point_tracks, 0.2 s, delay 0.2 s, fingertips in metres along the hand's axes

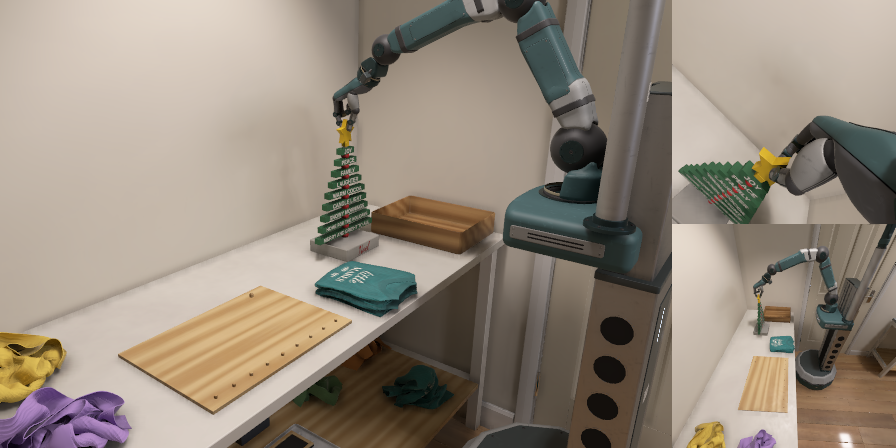R 28 -271 1539, 0 93 36, -81 -21 55, 0, tips 16 37 123, 16 59 125, 6 45 63. Base. Camera 1371, 0 -94 -33
0: (345.4, 81.1, 1.497)
1: (348.1, 125.8, 1.534)
2: (342.2, 125.0, 1.545)
3 thumb: (0.016, 0.037, 0.123)
4 index: (0.016, 0.059, 0.125)
5 middle: (0.006, 0.045, 0.063)
base: (0.000, 0.000, 0.000)

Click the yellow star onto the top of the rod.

0: (345.1, 86.0, 1.503)
1: (348.2, 130.4, 1.539)
2: (342.3, 129.6, 1.550)
3 thumb: (0.021, 0.068, 0.107)
4 index: (0.022, 0.027, 0.108)
5 middle: (0.006, 0.045, 0.062)
